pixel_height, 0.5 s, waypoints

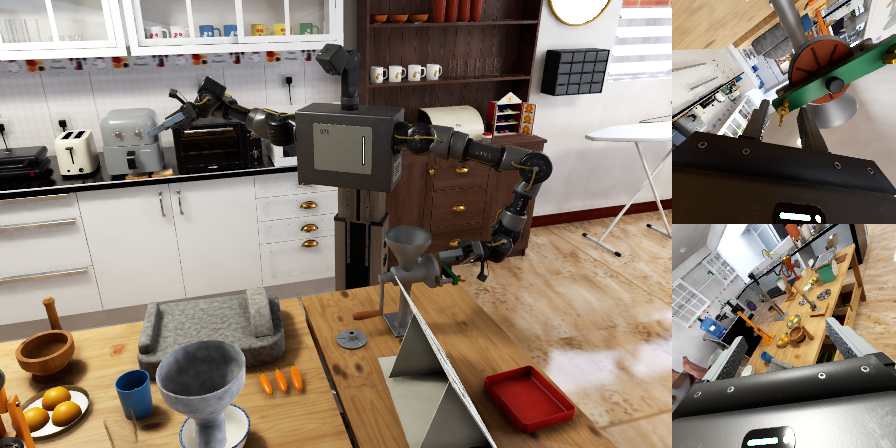R -584 372 1622, -54 21 -81, -70 41 58, 110. L 323 743 1404, -97 0 -26, 19 -68 -71, 40. Base. Camera 926, 0 41 91, 100 1 0

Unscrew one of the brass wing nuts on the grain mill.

R158127554 L441247216490500498500 B500500500
